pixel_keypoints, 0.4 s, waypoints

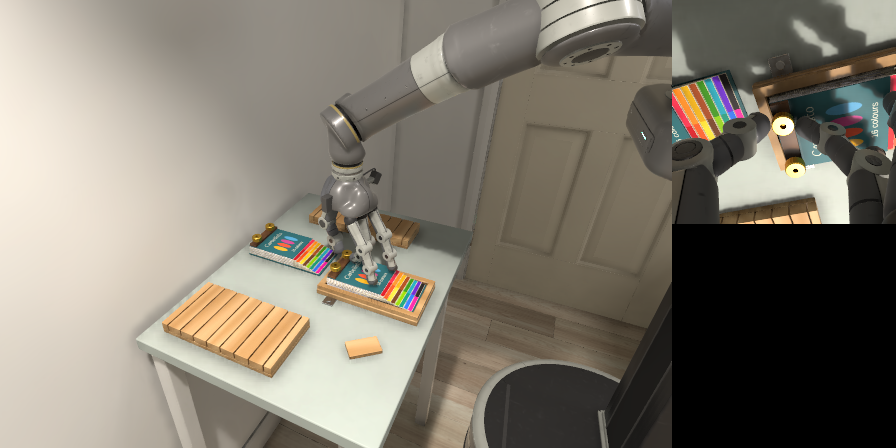R 24 55 922, 1 85 53, 72 37 -59, 23, tips 0 -25 176, 30 97 175, 0 21 178, -30 95 176. Base. Camera 599, -1 -85 -53

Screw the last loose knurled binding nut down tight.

R510455492502523495518537491t500500500i500525484m500503501r500526483 B500500500
